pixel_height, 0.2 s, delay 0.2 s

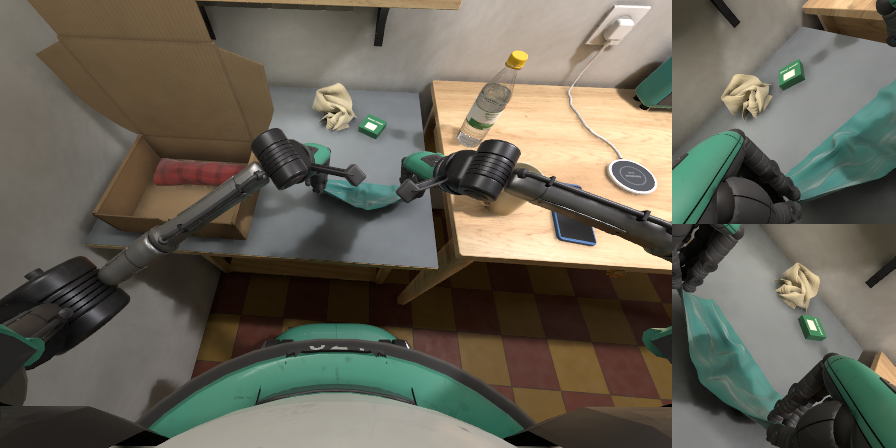R 154 461 309, 0 100 0, -30 0 95, 0, tips 16 38 125, 21 51 126, 4 54 126, -12 47 121, -28 49 110. L -35 461 332, 0 100 0, -24 1 -97, 0, tips 15 -37 125, 21 -50 126, 3 -47 125, -13 -47 122, -27 -49 109. Base. Head 0 55. Camera 543, 0 89 46, 100 0 0

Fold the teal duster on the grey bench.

R410180110500500500500t503531485i498482492m501492496r500501500l500500500 L318171110500495500500t504467485i498518492m502506496r500500500l500500500
